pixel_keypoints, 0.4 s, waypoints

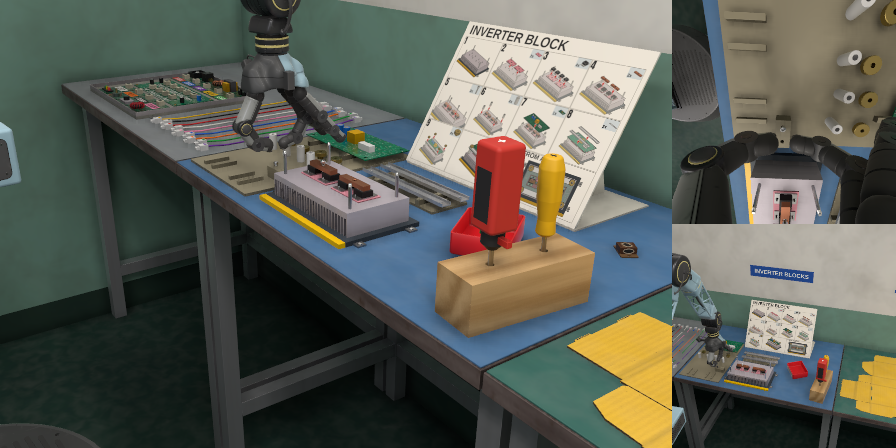R -111 -141 1342, 0 92 39, 84 -22 50, 13, tips 0 -19 158, 30 123 159, 0 17 160, -30 123 159. Base. Camera 457, 0 -92 -40

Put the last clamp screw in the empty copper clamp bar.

R438313506431410506449404508t500499500i500502498m500500500r500502498 B500500500
